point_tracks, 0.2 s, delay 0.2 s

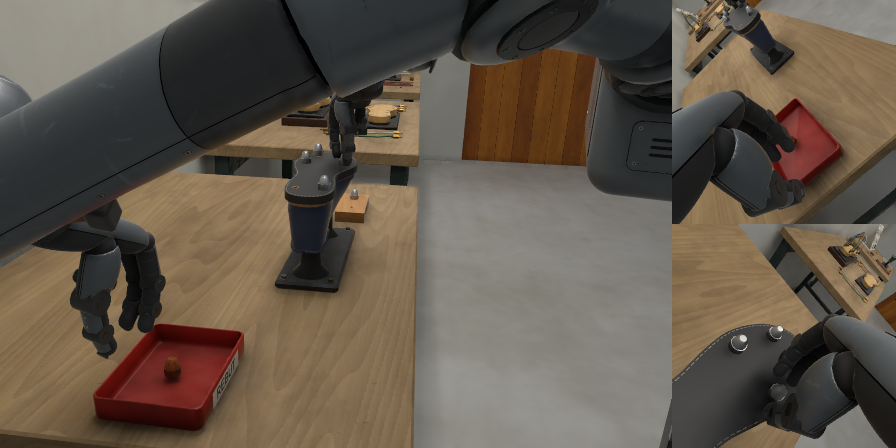R 14 -124 1028, -2 94 33, -21 -33 92, 28, tips 16 25 124, 26 69 125, 6 69 125, -13 41 65. L -195 94 547, -2 94 34, -27 32 -91, 30, tips 17 -24 123, 26 -70 125, 6 -70 125, -13 -40 67. Base. Camera 416, 2 -94 -34
0: (344.7, 78.8, 0.989)
1: (346.3, 153.6, 1.006)
2: (340.2, 147.5, 1.050)
3: (0.016, 0.025, 0.124)
4: (0.026, 0.069, 0.125)
5: (0.006, 0.069, 0.125)
6: (-0.013, 0.041, 0.065)
10: (107.1, 201.1, 0.507)
11: (104.4, 340.2, 0.525)
12: (136.9, 314.1, 0.570)
13: (0.017, -0.024, 0.123)
14: (0.026, -0.070, 0.125)
15: (0.006, -0.070, 0.125)
16: (-0.013, -0.040, 0.067)
base: (0.000, 0.000, 0.000)

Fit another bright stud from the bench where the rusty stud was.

0: (349.6, 37.6, 1.010)
1: (355.8, 111.4, 1.031)
2: (339.5, 107.5, 1.069)
5: (0.006, 0.070, 0.125)
6: (-0.013, 0.041, 0.066)
10: (107.8, 201.2, 0.508)
11: (104.9, 340.1, 0.526)
12: (137.6, 313.8, 0.571)
13: (0.016, -0.024, 0.123)
base: (0.000, 0.000, 0.002)
